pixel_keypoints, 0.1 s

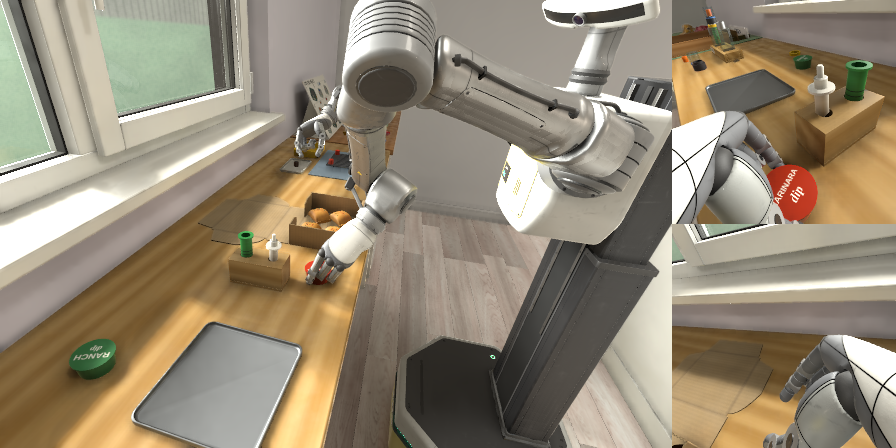R -86 -231 1114, 0 96 -27, -99 4 14, 23, tips 14 24 134, 16 78 136, 7 47 80, -11 44 71. L -39 104 736, -45 64 62, 48 -41 78, 33, tips 13 -14 134, 16 -79 135, 7 -48 72, -11 -45 64. Base. Camera 468, 7 -87 -48

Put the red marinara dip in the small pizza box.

R473345500478392501468394499t500500500i500499500m500500500r500500500 L507516498485561490477575506t500494500i501506499m500500500r500500500 B500500500
